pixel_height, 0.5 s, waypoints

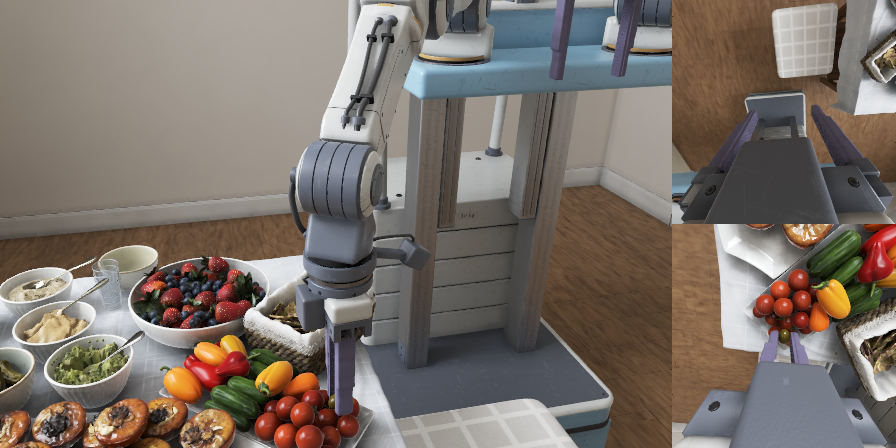R 2 435 502, 0 100 0, -30 0 95, 17. L 332 151 803, 0 100 0, -98 0 -22, 80. Camera 491, 0 42 91, 100 0 0

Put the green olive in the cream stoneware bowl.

R310314137500500500498 L588067341
